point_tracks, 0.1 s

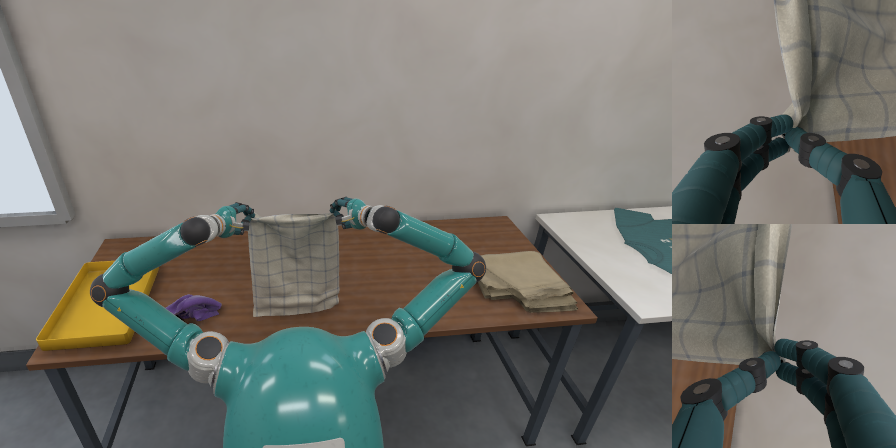R 2 -43 1339, -56 -14 82, -17 -95 -28, 0, tips 0 -12 144, 12 0 146, -12 0 146. L -265 -26 1311, 38 -19 90, -12 96 25, 0, tips 0 10 145, 12 -1 146, -12 -3 147. Base. Camera 1877, 0 -85 -52
0: (359.0, 213.7, 1.241)
1: (336.1, 212.1, 1.342)
2: (334.9, 205.9, 1.336)
3: (0.000, -0.012, 0.144)
4: (0.012, 0.000, 0.146)
5: (-0.012, 0.000, 0.146)
10: (222.5, 221.8, 1.202)
11: (246.8, 217.5, 1.313)
12: (247.2, 211.1, 1.308)
13: (0.000, 0.010, 0.145)
14: (0.012, -0.001, 0.146)
15: (-0.012, -0.003, 0.147)
base: (0.000, 0.000, 0.000)

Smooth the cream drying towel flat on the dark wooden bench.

0: (356.0, 213.5, 1.266)
1: (335.6, 213.8, 1.370)
2: (334.3, 207.7, 1.366)
3: (0.000, 0.012, 0.131)
4: (0.012, -0.019, 0.135)
5: (-0.012, -0.020, 0.135)
10: (225.7, 221.5, 1.229)
11: (247.7, 219.2, 1.343)
12: (248.2, 212.9, 1.339)
13: (0.000, -0.016, 0.131)
14: (0.012, 0.019, 0.135)
15: (-0.012, 0.017, 0.136)
